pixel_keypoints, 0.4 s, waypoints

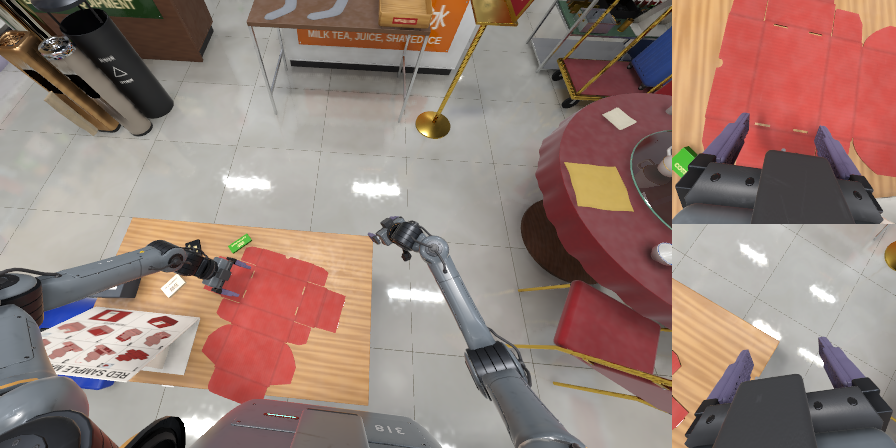R 174 16 868, -16 -10 98, 81 -59 7, 94. L -357 210 859, 48 45 76, -29 89 -35, 94. Base. Head 6 69. Camera 1768, 0 -36 -93

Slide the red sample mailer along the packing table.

R546530532519550497534514534 L376568500398605500411561500 B500500500
